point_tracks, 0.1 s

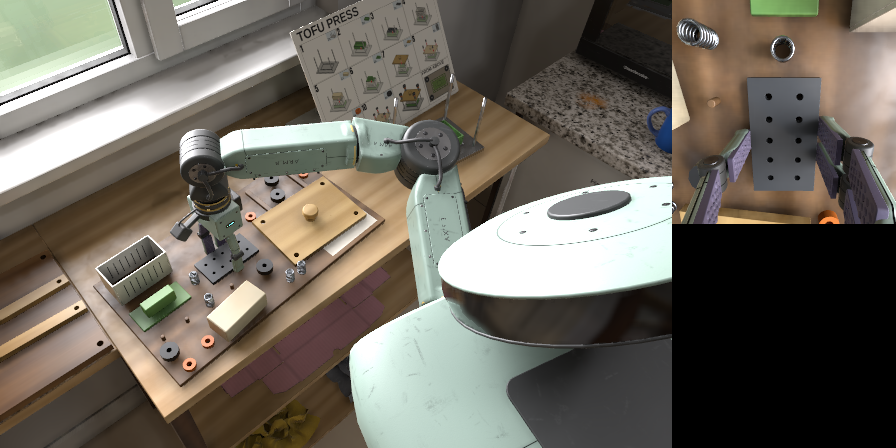R -211 56 1051, 0 65 76, -71 -54 46, 60. Base. Camera 864, 1 -65 -76
0: (214.4, 210.5, 0.959)
1: (237.9, 264.1, 1.033)
2: (212.2, 240.8, 1.069)
base: (0.000, 0.000, 0.000)

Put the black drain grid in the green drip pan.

0: (214.3, 208.8, 0.956)
1: (236.9, 261.8, 1.031)
2: (213.0, 240.2, 1.064)
